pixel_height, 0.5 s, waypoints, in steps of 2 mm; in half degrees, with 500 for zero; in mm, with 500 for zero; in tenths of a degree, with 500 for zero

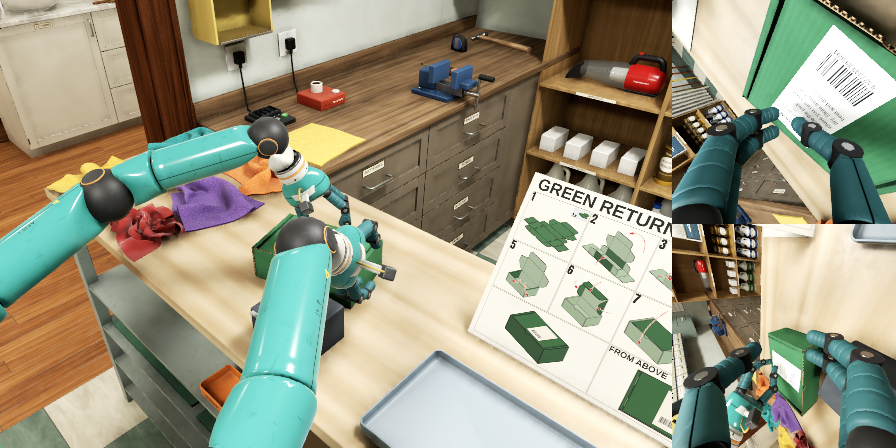R 42 526 682, 37 64 68, -30 77 -56, 49, tips 0 -34 146, 12 33 147, -12 33 147. L -12 589 885, 48 87 11, -88 48 1, 13, tips 0 17 147, 12 -13 146, -12 -12 147. Base. Camera 1555, -1 55 83, 100 2 0

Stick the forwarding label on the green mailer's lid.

R368263514500500500499t500500500i500500500m500500501 L332236473500500500498t500498499i500500500m500499500 B500500500
